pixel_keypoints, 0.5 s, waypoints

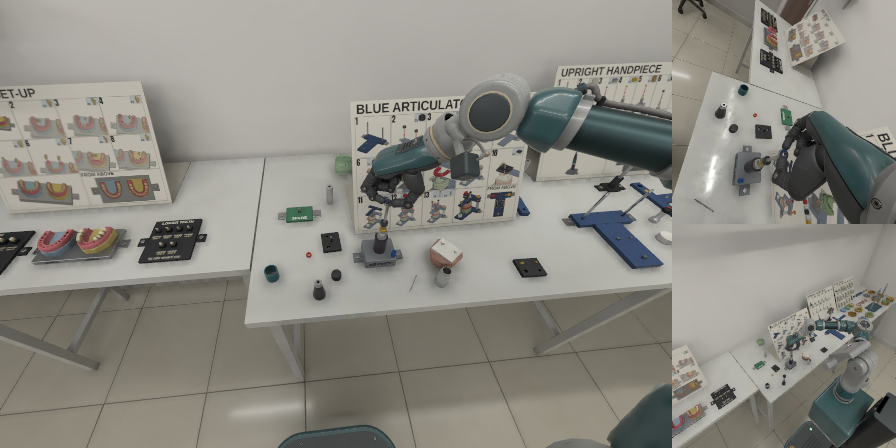R 96 -36 495, 0 66 76, -93 -28 25, 4, tips 18 33 107, 19 59 108, 6 44 68, -10 41 61, -22 40 55. Base. Head -6 49. Camera 519, 0 -66 -75

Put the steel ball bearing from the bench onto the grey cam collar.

R561389508554474508545470505t499501500i500497499m500500500r500500500l500500500 B500500500
